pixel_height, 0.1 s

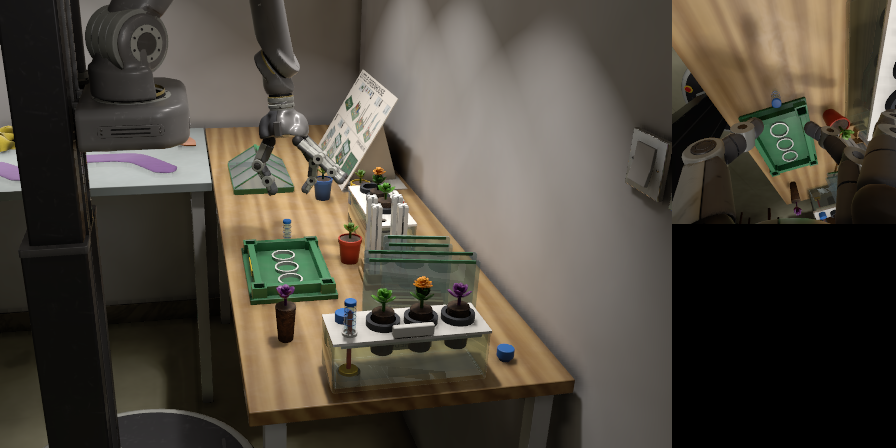R -96 586 1665, 10 98 -16, 98 -12 -14, 55, tips 0 -40 176, 30 123 159, 0 38 179, -30 125 157. Base. Camera 734, 1 38 93, 100 -2 0

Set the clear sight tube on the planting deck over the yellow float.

R286196118500499500501t500500500i500503498m500500500r500500500 B500500500
